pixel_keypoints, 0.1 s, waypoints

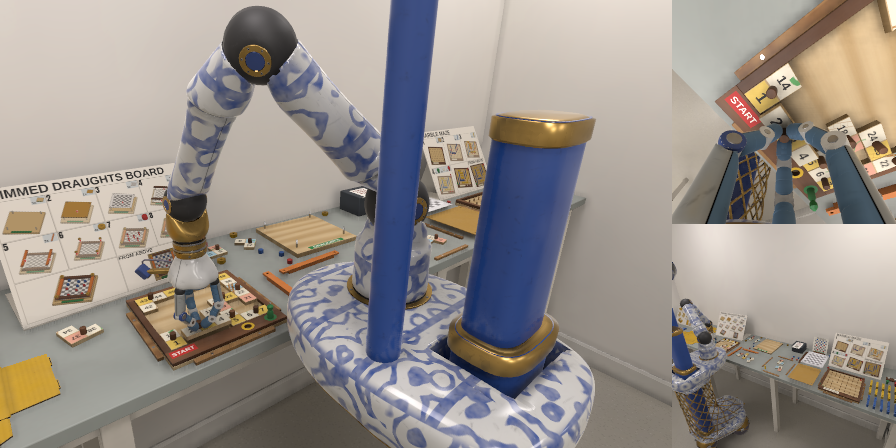R -275 194 848, -2 94 35, 39 -31 87, 7, tips 0 -11 146, 10 6 146, -10 6 146. Base. Camera 542, 3 -93 -36

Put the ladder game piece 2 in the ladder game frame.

R358565502360649505367641498t500509496i490494494m510494494 B500500500
